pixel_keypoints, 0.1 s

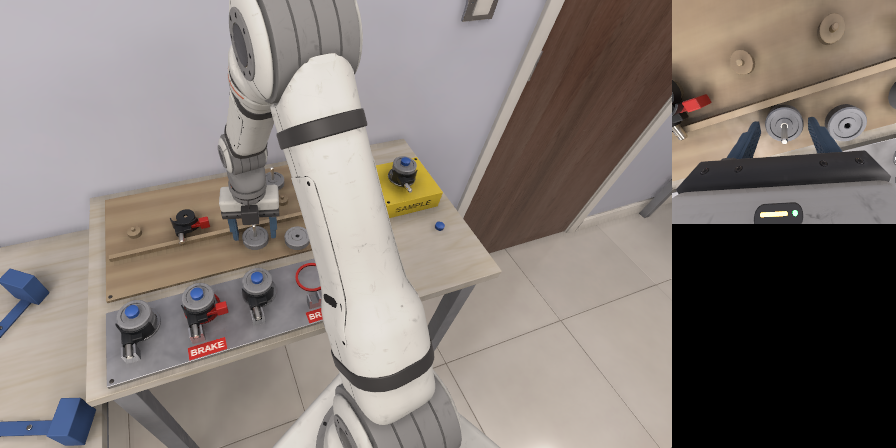R -175 19 862, -6 65 76, 99 -6 13, 68. Base. Camera 1594, 6 -65 -76

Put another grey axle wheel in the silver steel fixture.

R413456505398515505439512505 B500500500
